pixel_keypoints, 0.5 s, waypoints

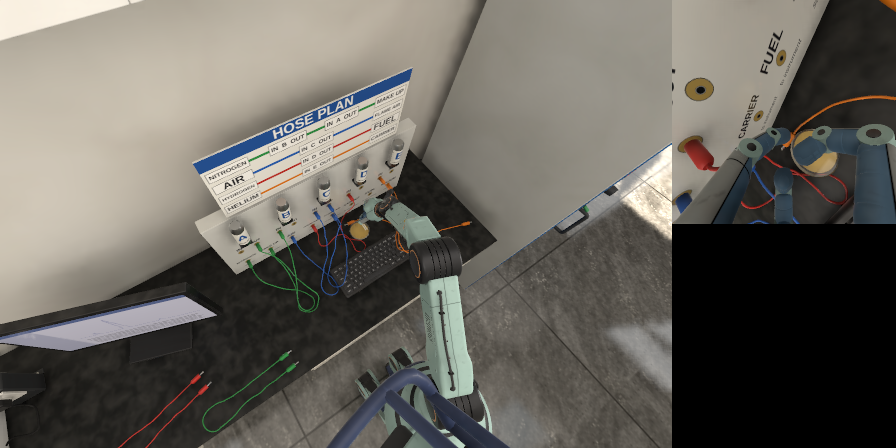R 127 -62 1287, -28 -6 96, 35 93 15, 9, tips 0 0 147, 16 10 109, -17 9 108. Base. Camera 1216, 1 -46 -89

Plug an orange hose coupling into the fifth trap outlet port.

R531483574520481569523489568t500500500i500500500m501500501 B500500500
